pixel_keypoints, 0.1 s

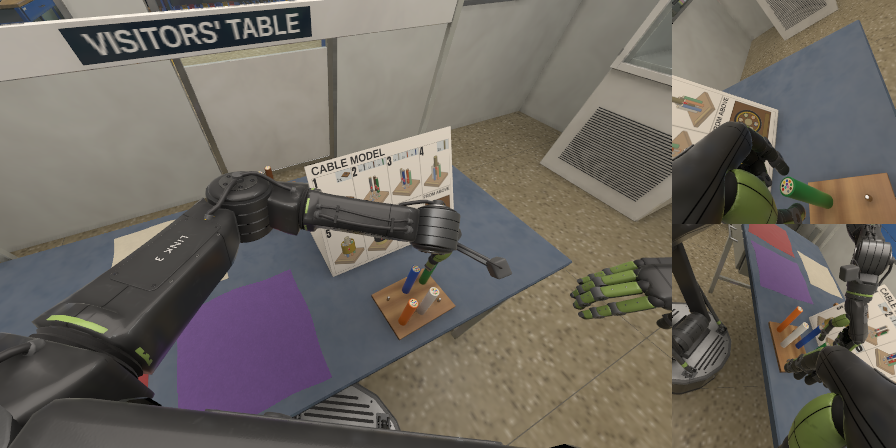R 470 151 399, 0 64 77, -98 -14 11, 96, tips 15 -12 123, 21 106 124, 4 106 125, -13 107 122, -28 104 102. L 227 81 565, 0 64 76, -64 59 -49, 19, tips 15 -22 124, 15 -70 125, 7 -43 74, -10 -40 66, -22 -39 59. Base. Head 5 50. Camera 1405, 0 -64 -77

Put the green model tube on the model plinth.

R865586500826646500747627500 L615503508593559510600545503t500499501i500500500m500500500r500500500l501500501 B500500500 E500500
